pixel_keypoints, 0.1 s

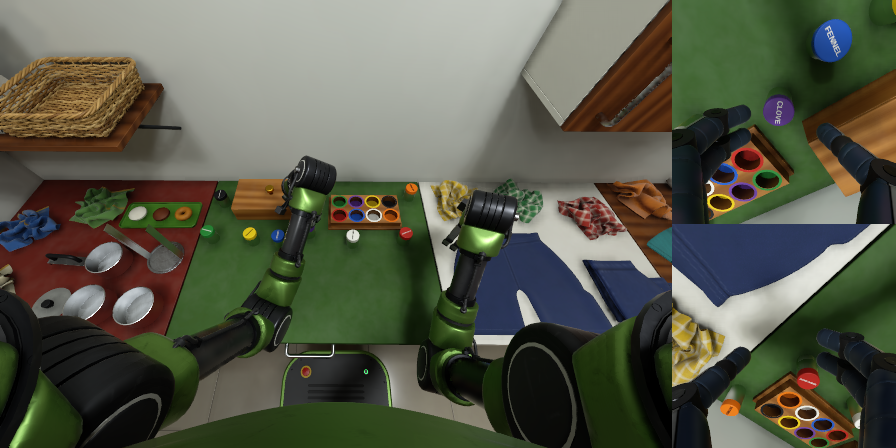R 339 27 709, 0 45 89, -64 69 -34, 59, tips 0 -39 146, 12 37 147, -12 37 147. L -103 -28 774, -1 52 85, -78 -53 32, 59, tips 0 39 146, 12 -37 147, -12 -37 146. Base. Head 0 57. Camera 1565, 0 -54 -84

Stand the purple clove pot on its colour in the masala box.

R640482500626498502611530498t500500500i500500500m500500500 L465452528458478524480498523t500500500i500500500m500500500
